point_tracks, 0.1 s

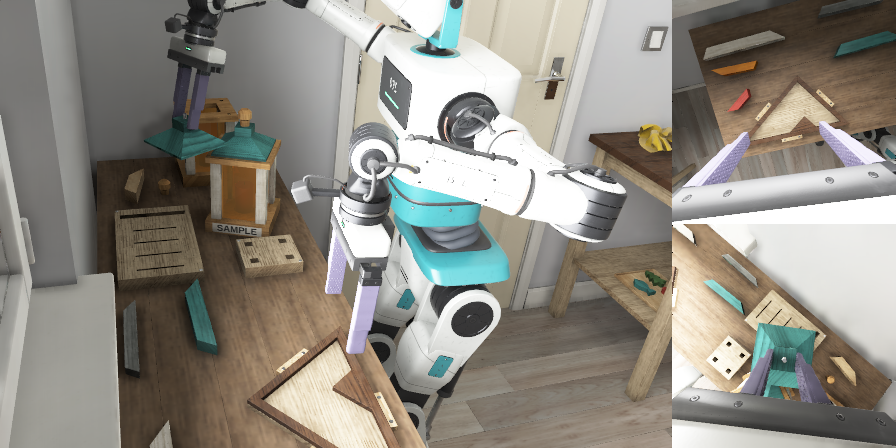R -327 -225 1400, -24 92 30, -77 -37 53, 39. L 13 131 947, -13 87 48, -22 -50 84, 128. Base. Camera 816, 8 -87 -49
0: (193.9, 64.1, 1.365)
1: (193.4, 123.2, 1.385)
2: (175.7, 115.5, 1.416)
10: (355.8, 242.9, 0.889)
11: (332.4, 283.3, 1.008)
12: (356.2, 345.7, 0.885)
base: (0.000, 0.000, 0.000)

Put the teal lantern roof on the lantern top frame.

0: (191.7, 56.8, 1.405)
1: (184.3, 111.5, 1.438)
2: (179.1, 108.8, 1.450)
10: (355.9, 242.7, 0.889)
11: (332.5, 283.2, 1.009)
12: (356.4, 345.6, 0.885)
